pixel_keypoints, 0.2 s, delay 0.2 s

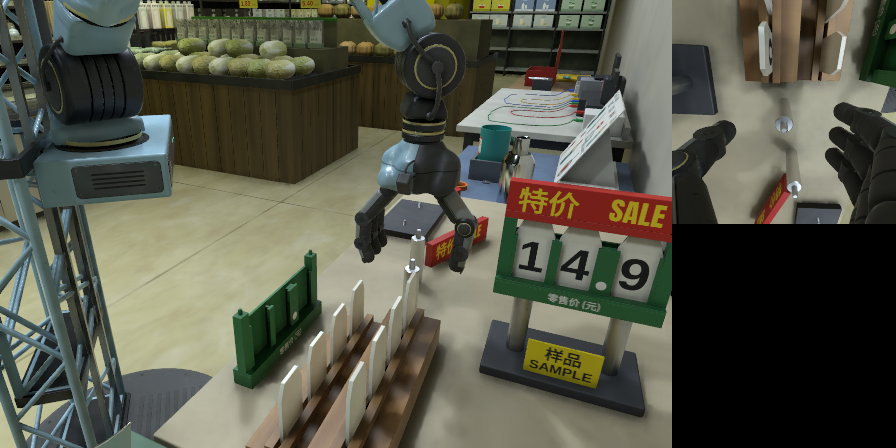R 121 41 760, -1 92 40, -91 -17 38, 109, tips 0 -68 176, 30 64 178, 0 64 178, -30 64 178. Camera 466, 0 -92 -40

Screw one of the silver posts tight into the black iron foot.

R580460518610576522542555513t500508501i500491500m500491500r500491500
